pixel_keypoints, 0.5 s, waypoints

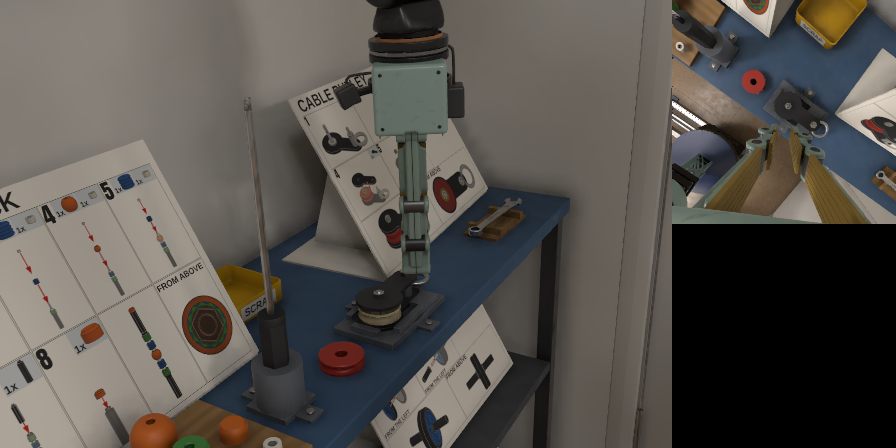R 100 32 916, 7 92 38, 9 -38 92, 23. Camera 495, -7 -92 -38

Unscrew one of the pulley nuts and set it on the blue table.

R575406502578553502578532502
